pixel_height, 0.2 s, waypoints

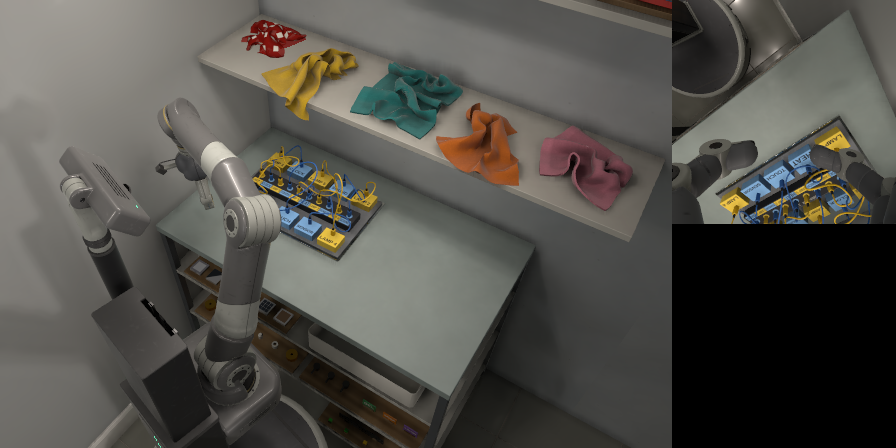R -363 1175 1176, 8 100 6, -30 -3 95, 50, tips 0 -38 159, 30 125 157, 0 36 162, -30 125 157. Base. Camera 1381, 0 74 67, 100 0 0

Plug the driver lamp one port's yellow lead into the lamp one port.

done
